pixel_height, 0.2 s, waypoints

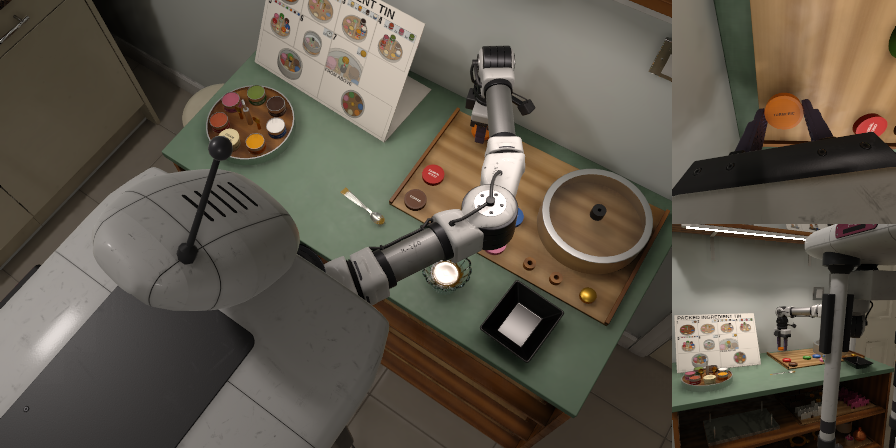R 227 1266 855, 0 100 -1, -34 -1 -94, 49. Base. Camera 1312, -8 89 44, 100 9 0

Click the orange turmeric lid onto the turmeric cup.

R465121075500495500488 B500500500
